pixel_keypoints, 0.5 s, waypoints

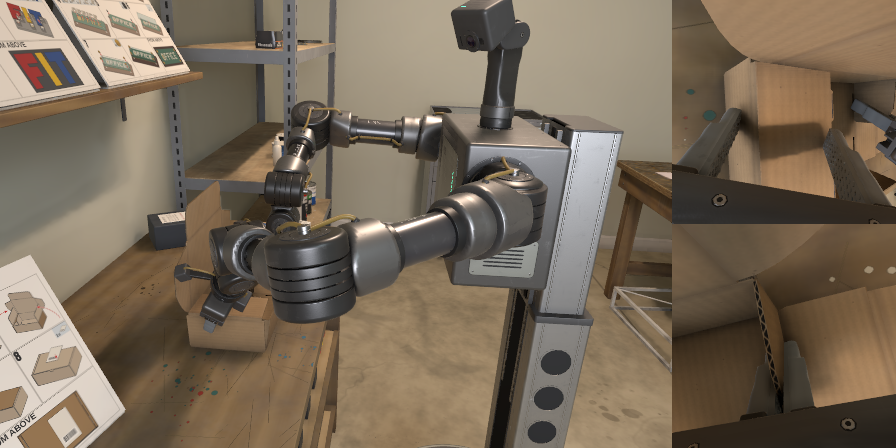R -229 156 1292, -52 78 35, 12 -34 93, 3. L -235 173 1062, -32 48 82, 34 -75 57, 72. Base. Camera 1437, 3 -94 -35

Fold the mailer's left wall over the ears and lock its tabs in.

R429547505406605507407601502 L401586536390615516371660502 B500500500
